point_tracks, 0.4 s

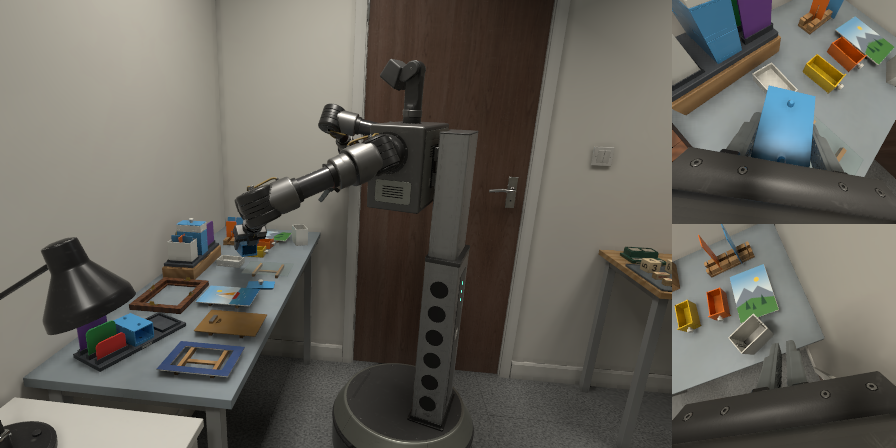R -68 -120 2037, -58 73 37, 27 -26 93, 8. L -342 80 1608, -34 53 78, 88 -10 46, 58. Base. Camera 1397, 3 -96 -28
0: (335.3, 178.5, 1.993)
1: (319.9, 198.4, 2.024)
2: (321.6, 197.2, 2.050)
10: (250.3, 227.7, 1.514)
11: (254.3, 242.9, 1.625)
12: (234.1, 245.5, 1.590)
base: (0.000, 0.000, 0.000)

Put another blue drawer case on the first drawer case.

0: (335.3, 178.5, 1.992)
1: (319.8, 198.4, 2.023)
2: (321.7, 197.2, 2.050)
10: (234.3, 235.2, 1.425)
11: (236.2, 250.9, 1.534)
12: (216.5, 254.4, 1.494)
